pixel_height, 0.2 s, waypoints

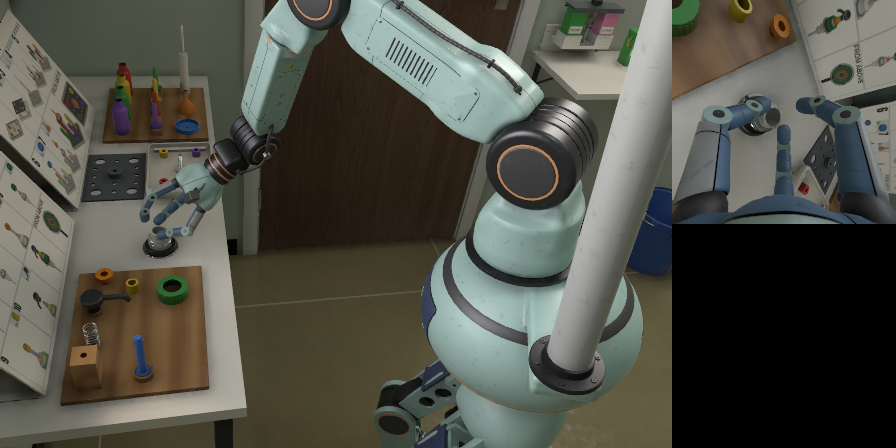R -267 770 919, -71 66 -25, -61 -38 70, 35, tips 0 -26 147, 21 12 146, -22 13 147. Base. Camera 835, 6 63 78, 100 -10 0

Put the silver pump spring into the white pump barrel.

R156221066t500500500i500500500m500500500
